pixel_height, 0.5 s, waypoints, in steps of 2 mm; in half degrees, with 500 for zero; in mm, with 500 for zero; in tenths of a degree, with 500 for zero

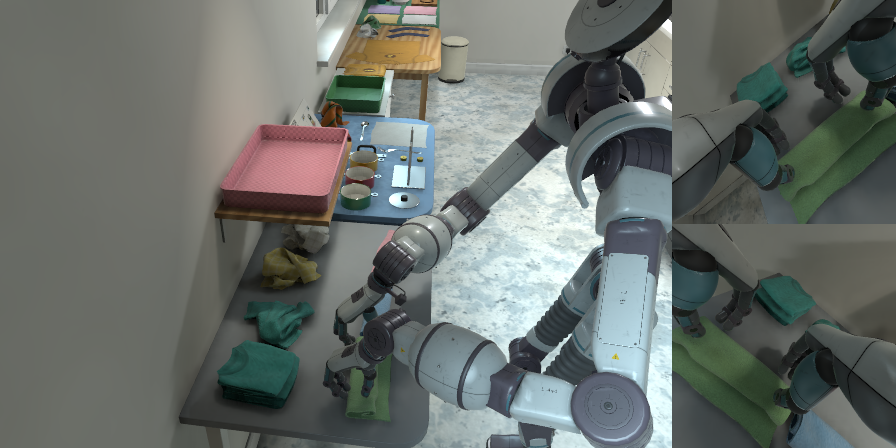R 53 1095 1086, 15 99 -1, -99 15 -4, 28, tips 21 34 153, 30 82 155, 6 82 155. L 33 1098 926, 16 99 -3, 94 -16 -30, 28, tips 21 -34 153, 30 -83 154, 6 -83 154. Base. Camera 1892, -1 56 83, 100 1 0

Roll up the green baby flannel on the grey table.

R359346385500500497500t500499500i500500500m500500500 L353395384500500498499t500500500m500500500 B500500500
